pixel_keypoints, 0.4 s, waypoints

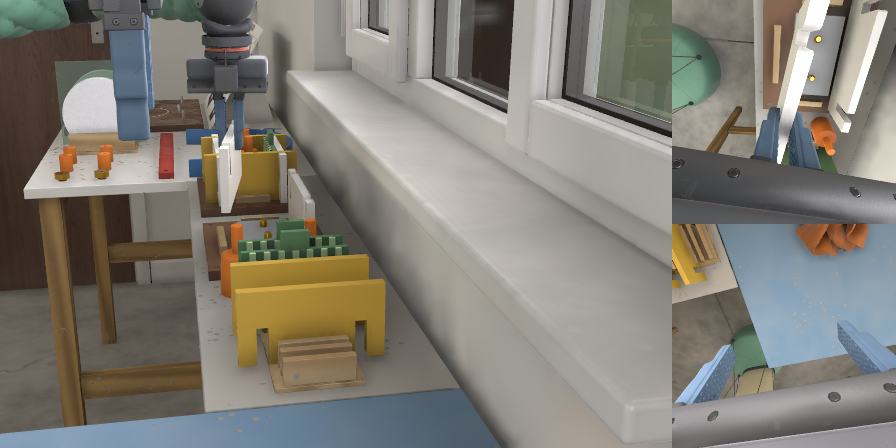R -148 -87 618, 0 95 31, 18 30 -94, 110. L -154 -121 1213, 0 95 31, 100 -1 3, 11. Base. Camera 445, 0 -95 -31

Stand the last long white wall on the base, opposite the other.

R289106501305304500298348500 L390294546399411545386412543 B500500500
